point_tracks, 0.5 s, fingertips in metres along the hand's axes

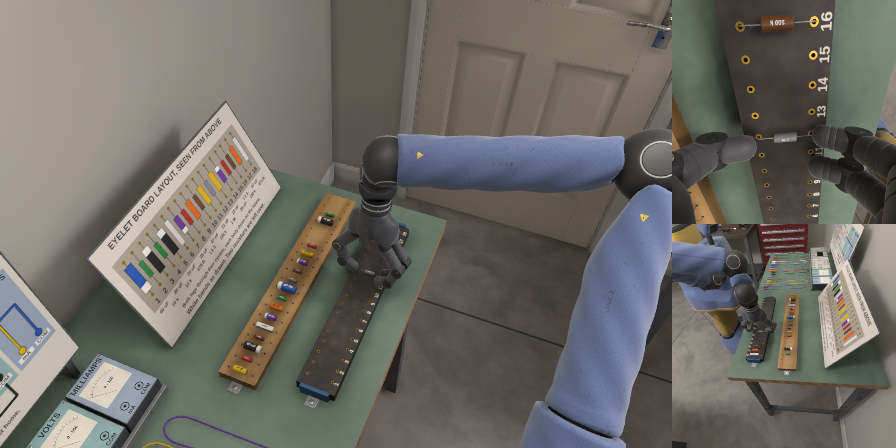R 69 111 1328, -6 80 60, 87 34 -37, 48, tips 0 -37 159, 15 35 161, -15 33 160. Base. Camera 1945, 0 -67 -75
0: (371.7, 230.2, 1.256)
1: (353.0, 267.9, 1.340)
2: (380.6, 279.3, 1.315)
3 thumb: (0.000, -0.037, 0.159)
4 index: (0.015, 0.035, 0.161)
5 middle: (-0.015, 0.033, 0.160)
base: (0.000, 0.000, 0.000)

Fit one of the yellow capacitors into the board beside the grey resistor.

0: (370.0, 224.4, 1.245)
1: (351.2, 262.8, 1.329)
2: (378.9, 274.2, 1.304)
4 index: (0.015, 0.035, 0.160)
5 middle: (-0.015, 0.034, 0.160)
